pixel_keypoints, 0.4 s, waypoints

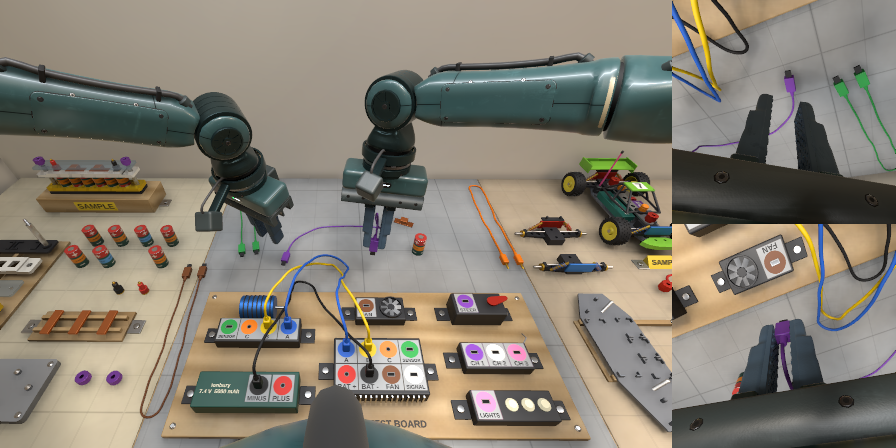R 61 23 514, -6 82 57, -99 -13 8, 12. L -110 13 547, 12 60 79, -83 -37 41, 21. Base. Head 0 43. Camera 1296, 0 -73 -68

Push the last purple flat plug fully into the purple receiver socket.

R568440466564533500550533495 L422435580424512544442525547
